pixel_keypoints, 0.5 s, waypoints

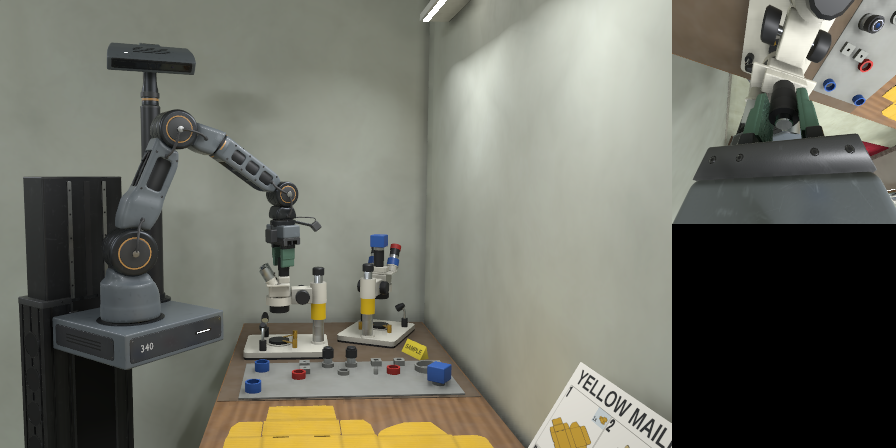R -146 105 1686, 1 100 9, 59 6 -80, 31. Base. Camera 1306, 1 -100 -9

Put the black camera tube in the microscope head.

R446491500441553504453556496 B500500500
